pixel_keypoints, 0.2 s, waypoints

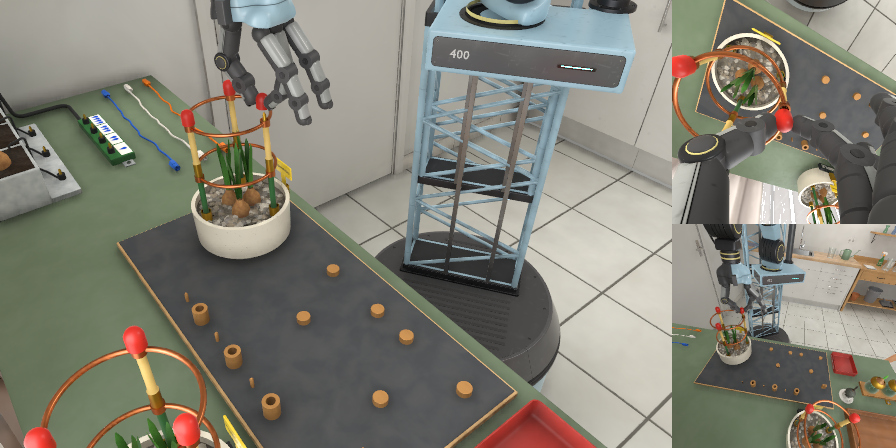R -115 -198 861, 4 81 58, 87 26 -41, 11, tips 0 -18 175, 30 95 176, 0 16 178, -30 94 176. Camera 684, -1 -78 -62

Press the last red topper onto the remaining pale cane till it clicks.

R415192505419310501430313507t500539477i500500500m500441453r500500500
